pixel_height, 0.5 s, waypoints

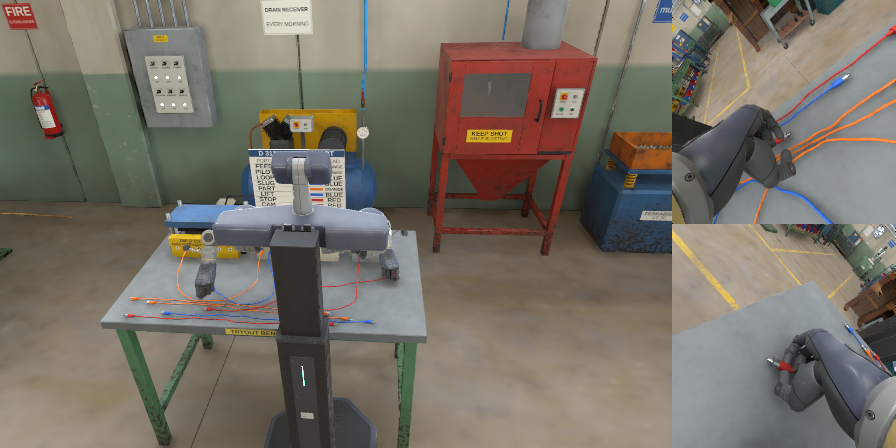R 213 1238 1607, 3 100 0, 23 -1 -97, 0, tips 17 36 105, 20 58 106, 6 43 69, -10 40 62, -21 40 56. L -579 1185 1459, -3 100 0, 12 0 99, 9, tips 17 -30 106, 18 -64 108, 6 -43 74, -10 -40 66, -22 -39 60. Base. Camera 1232, -2 51 86, 100 3 0

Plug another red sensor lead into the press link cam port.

R391276000500500500500t502516491i501485492m500500495r500501495l500501497 L204294047500501500499t500500500i500500501m500500500r500500500l500500500 B500499500
